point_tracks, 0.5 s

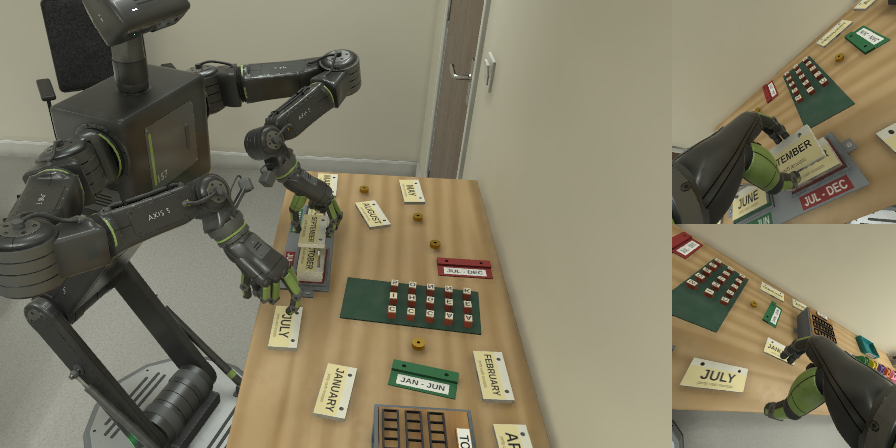R -119 134 1125, -4 83 56, 93 24 -29, 72, tips 15 3 125, 24 90 126, 7 90 125, -10 40 66, -22 39 59. L -48 10 1376, -3 83 56, -100 -5 2, 51, tips 15 -13 124, 24 -79 125, 6 -80 125, -10 -42 56, -22 -42 51. Base. Camera 880, 3 -83 -55
0: (266.9, 243.4, 1.058)
1: (245.5, 290.9, 1.138)
2: (292.0, 305.0, 1.111)
3: (0.015, 0.003, 0.125)
4: (0.024, 0.090, 0.126)
5: (0.007, 0.090, 0.125)
6: (-0.010, 0.040, 0.066)
7: (-0.022, 0.039, 0.059)
10: (313.6, 180.1, 1.309)
11: (296.5, 226.9, 1.377)
12: (329.1, 228.6, 1.375)
13: (0.015, -0.013, 0.124)
14: (0.024, -0.079, 0.125)
15: (0.006, -0.080, 0.125)
16: (-0.010, -0.042, 0.056)
17: (-0.022, -0.042, 0.051)
base: (0.000, 0.000, 0.000)

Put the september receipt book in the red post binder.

0: (267.2, 243.1, 1.058)
1: (245.7, 290.7, 1.139)
2: (292.2, 304.8, 1.112)
4: (0.024, 0.091, 0.126)
6: (-0.010, 0.040, 0.065)
7: (-0.021, 0.039, 0.059)
10: (311.9, 182.6, 1.309)
11: (298.1, 229.5, 1.376)
12: (323.8, 231.0, 1.375)
13: (0.015, -0.028, 0.122)
14: (0.023, -0.071, 0.124)
15: (0.006, -0.072, 0.124)
17: (-0.021, -0.041, 0.052)
